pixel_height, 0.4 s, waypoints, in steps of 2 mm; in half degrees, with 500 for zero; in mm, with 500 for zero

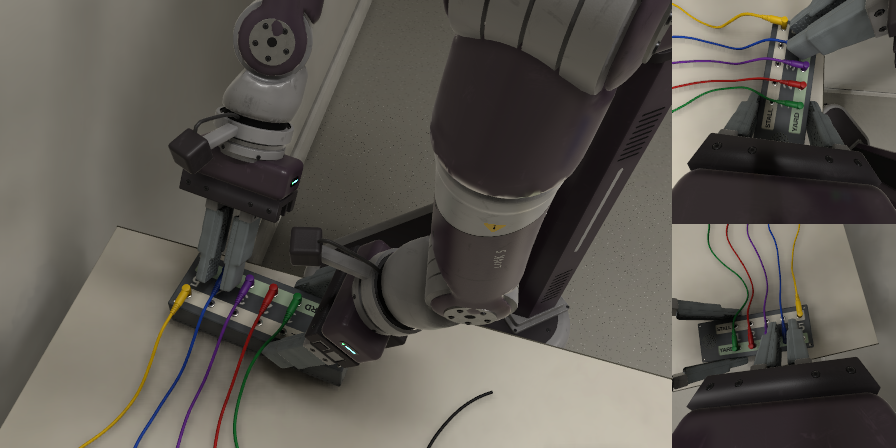R -82 601 374, -22 82 -54, -93 0 38, 14. L -8 627 336, -57 79 23, 37 1 93, 65. Camera 1460, 4 81 58, 100 -5 0

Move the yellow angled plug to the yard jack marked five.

R194276436500500500500 L296325410500499497490
